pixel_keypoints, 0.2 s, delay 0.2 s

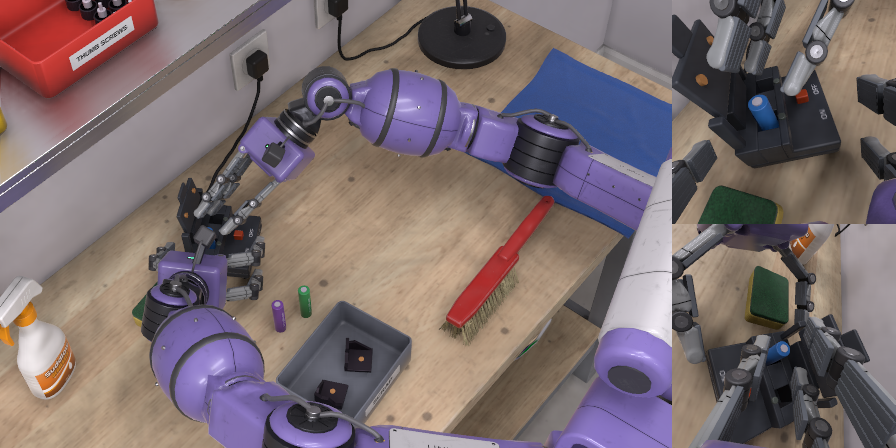R -176 -15 1551, -65 73 22, -72 -68 11, 29. L -188 46 1569, 13 -30 94, 99 11 -10, 128. Camera 2201, -3 -63 -78

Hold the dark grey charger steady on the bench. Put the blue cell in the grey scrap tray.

R425418504385517504366489504 L363579513416545514349533511
